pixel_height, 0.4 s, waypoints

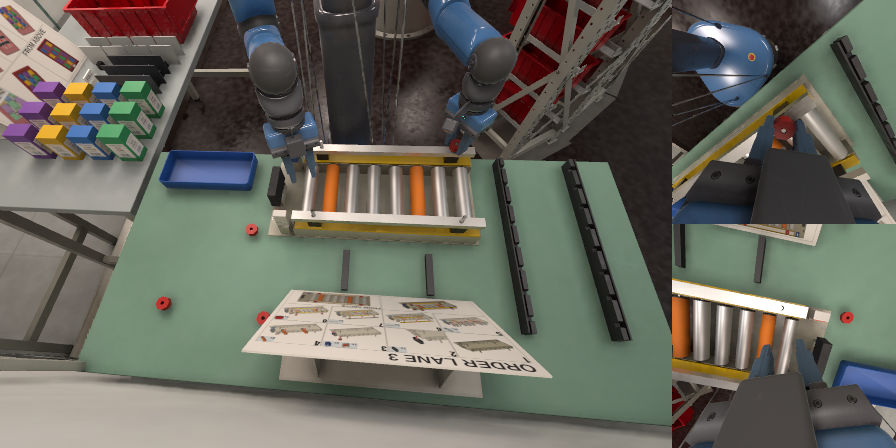R -107 543 389, 6 98 -20, -96 0 -29, 33. L 258 610 503, 0 100 0, 58 0 -81, 29. Base. Camera 730, -6 90 43, 100 6 0

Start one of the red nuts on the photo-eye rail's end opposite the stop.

R302172186 L456143120500528500490 B500500500
